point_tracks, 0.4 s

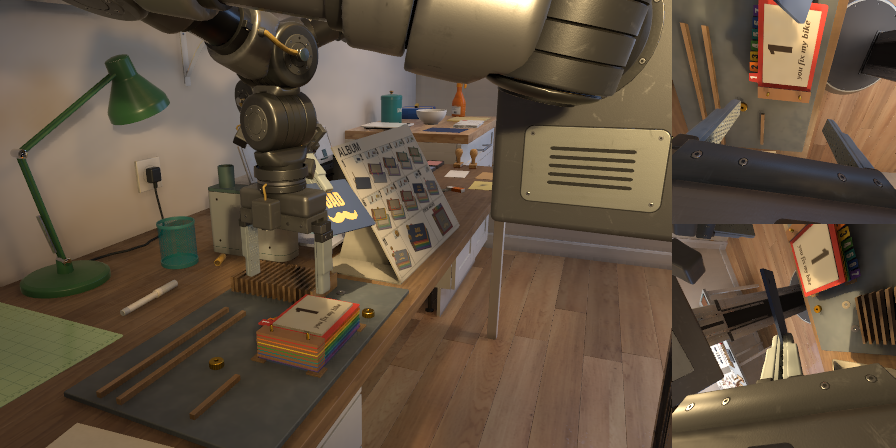R -22 -60 887, 53 80 -28, -56 58 58, 2. L -68 69 728, 2 96 29, 84 14 -52, 110. Base. Camera 422, -2 -96 -29
0: (285.4, 133.1, 0.921)
1: (325.5, 182.7, 0.880)
2: (318.3, 191.0, 0.893)
10: (281.0, 188.1, 0.693)
11: (324.8, 283.0, 0.694)
12: (249.5, 264.8, 0.762)
base: (0.000, 0.000, 0.000)

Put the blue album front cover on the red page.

0: (282.9, 149.6, 0.916)
1: (327.8, 184.1, 0.851)
2: (323.7, 194.3, 0.861)
10: (278.9, 112.8, 0.667)
11: (317.2, 214.0, 0.658)
12: (254.4, 197.3, 0.747)
